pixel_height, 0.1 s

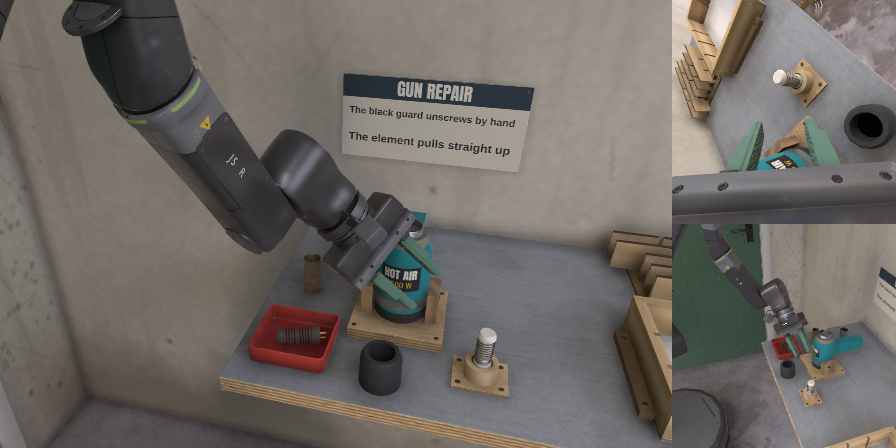R 111 401 563, 70 71 5, -60 63 -49, 44. Camera 539, 1 49 87, 100 -1 0

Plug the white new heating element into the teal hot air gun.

R454289137467467495500
